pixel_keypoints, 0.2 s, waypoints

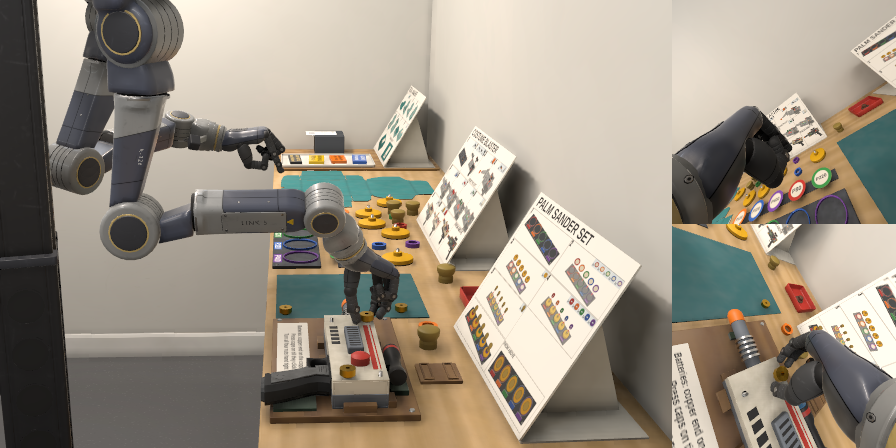R 54 155 1489, -1 96 26, 75 -16 64, 31, tips 15 24 125, 24 70 125, 6 70 125, -10 40 66, -22 39 59. L -127 -123 1887, 64 73 24, -77 62 14, 0, tips 21 -44 80, 17 -48 125, 6 -44 74, -10 -40 66, -22 -39 59. Base. Camera 614, 1 -96 -27

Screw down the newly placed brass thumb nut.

R532533500526638497534625503t500503500i500498500m500497500r500500500l501500501 L406355500t500500501i500500500m500500500r500500500l500500500 B500500500
